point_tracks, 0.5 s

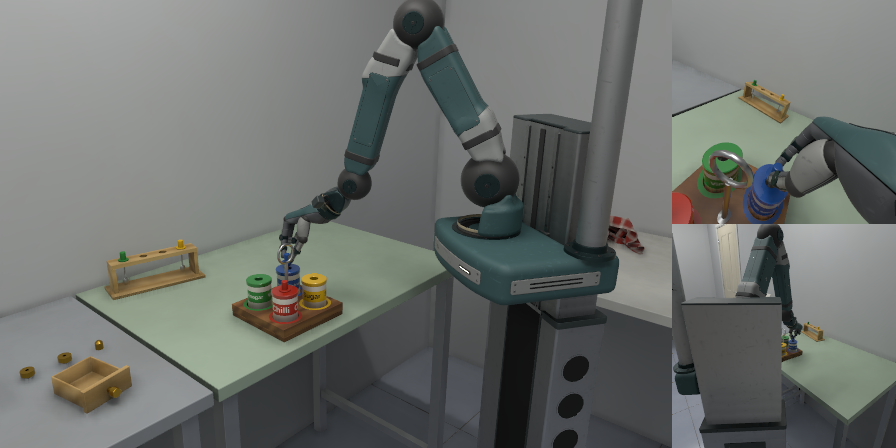R -112 71 1349, -31 95 7, -70 -28 66, 2, tips 15 34 124, 16 58 126, 7 44 67. Base. Camera 614, 0 -95 -31
0: (302.9, 204.5, 1.341)
1: (290.1, 254.6, 1.342)
2: (284.1, 251.6, 1.357)
3: (0.015, 0.034, 0.124)
4: (0.016, 0.058, 0.126)
5: (0.007, 0.044, 0.067)
base: (0.000, 0.000, 0.000)

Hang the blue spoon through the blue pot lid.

0: (303.0, 210.3, 1.346)
1: (290.1, 260.0, 1.347)
2: (284.4, 257.2, 1.361)
3: (0.016, 0.040, 0.123)
4: (0.017, 0.052, 0.124)
